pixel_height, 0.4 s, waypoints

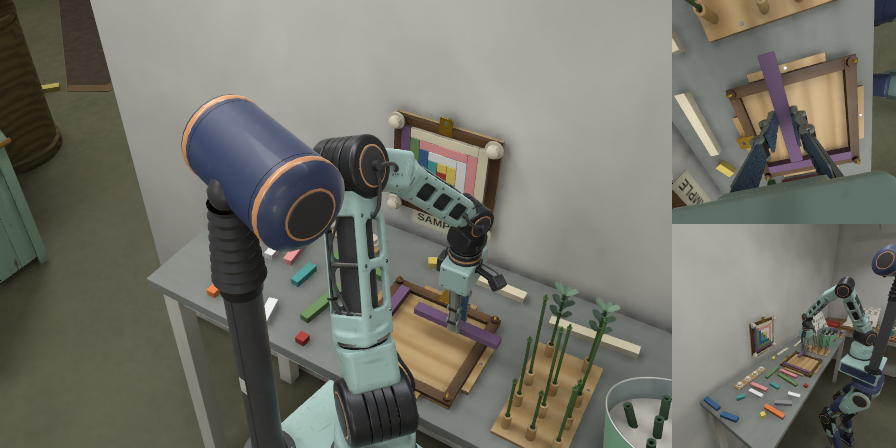R 220 1110 986, 1 100 1, -54 1 -84, 22. Base. Camera 1205, -2 65 76, 100 3 0

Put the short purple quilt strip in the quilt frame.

R415343084497501500491 B500500500
